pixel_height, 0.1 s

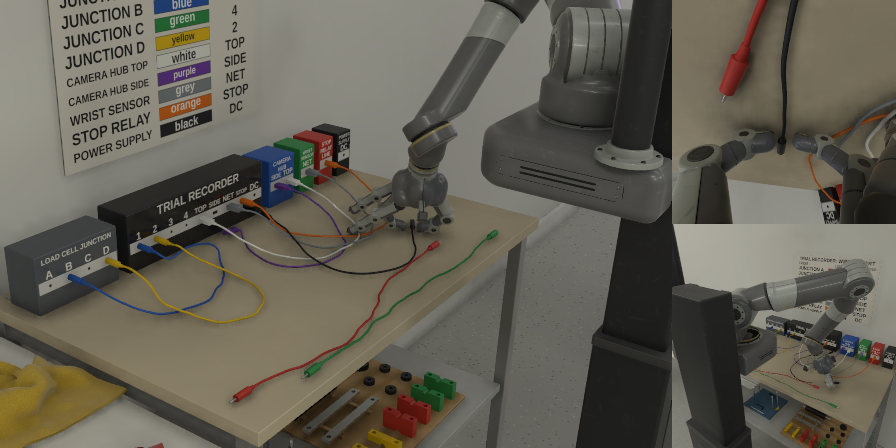R 182 755 1732, -4 91 42, -100 -6 3, 19, tips 0 -22 157, 30 125 156, 0 20 160, -30 124 157. Base. Camera 761, 1 40 92, 100 -3 0

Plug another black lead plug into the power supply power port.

R411229004500500500502t500498502i500500501m500500500r500500500 B500500500
